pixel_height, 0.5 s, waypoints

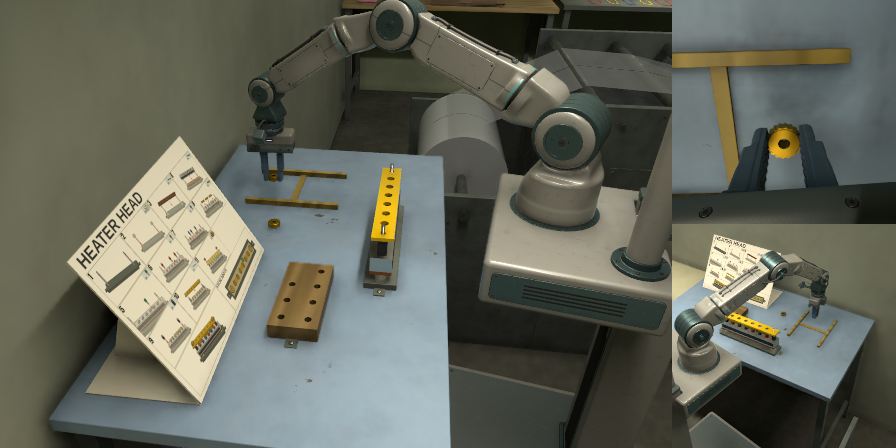R -161 655 1258, 0 100 1, -100 0 9, 25. Base. Camera 702, 0 54 84, 100 1 0

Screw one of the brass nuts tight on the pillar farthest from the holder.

R339153137500453499496 B500500500
